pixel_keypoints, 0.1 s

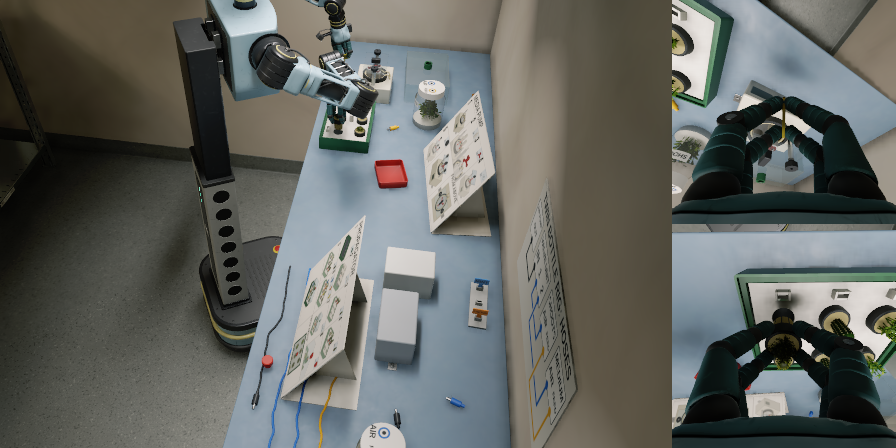R 8 -381 2220, 11 71 70, 14 -71 69, 17, tips 18 -17 130, 19 16 130, -19 18 131, -19 -19 130. L 27 -651 2403, 14 65 75, -36 -67 64, 0, tips 19 7 131, 19 -8 131, -19 -8 131, -19 7 131. Base. Camera 1425, 2 -70 -71

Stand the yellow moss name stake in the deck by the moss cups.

R497298501500343503502337498t499509497i502487495m502482493r502517493 L502207500t500495498i500507497m500506497r500495498 B500500500
